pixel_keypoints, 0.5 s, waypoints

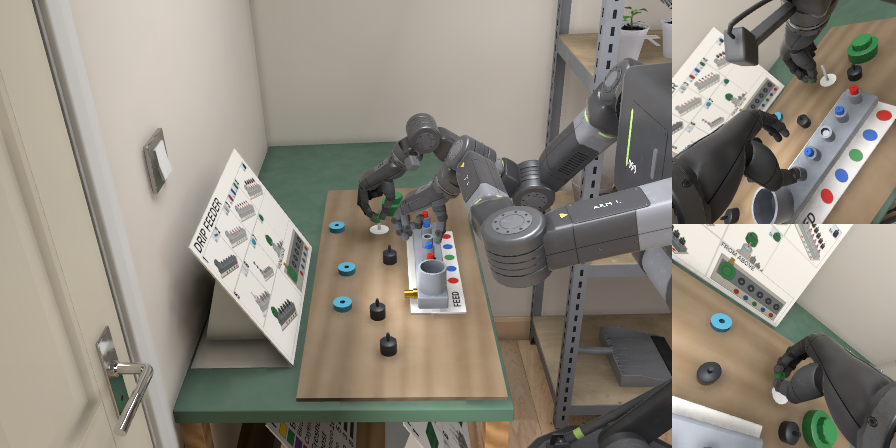R 95 -22 1601, 6 87 49, -99 -2 14, 5, tips 16 35 124, 24 55 125, 6 57 126, -10 41 58, -22 41 52. L 179 23 1436, 7 87 49, 89 16 -42, 51, tips 15 -13 124, 24 -79 125, 7 -80 125, -10 -41 62, -21 -39 57. Base. Camera 843, -7 -87 -49

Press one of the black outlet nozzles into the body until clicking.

R576419446581491450573493446t501513495i498493498m500492497r499501499l500500499 L551473440572558443535549442t500501500i500497500m500497500r500501503l500500502 B500500500
